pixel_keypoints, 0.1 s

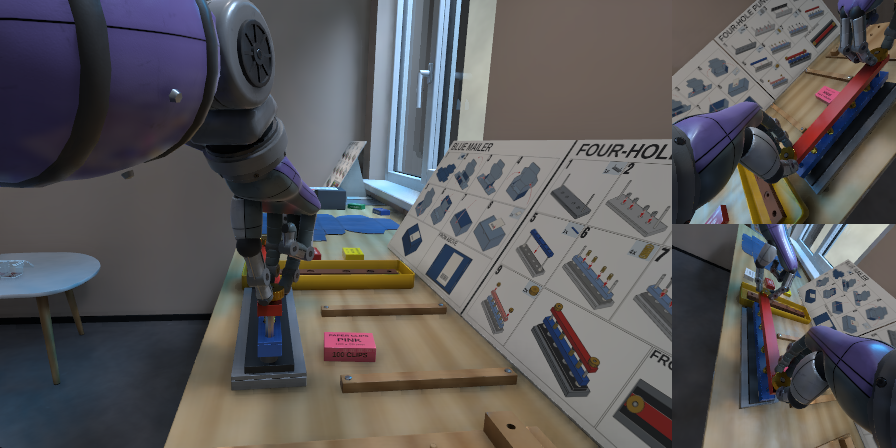R -67 61 421, -5 98 19, 38 -16 91, 17, tips 9 31 123, 25 62 125, 7 64 125, -10 41 58. L -103 18 641, -3 98 19, -99 -6 16, 17, tips 19 -31 124, 23 -64 125, 5 -61 124, -10 -40 58. Base. Camera 247, 4 -98 -19

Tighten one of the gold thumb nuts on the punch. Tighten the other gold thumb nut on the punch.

R434407499426592517440583481t513531487i496484494m499485493r500500498 L432396499425513499439516498t496475490i498516495m501510496r500499498 B500500500
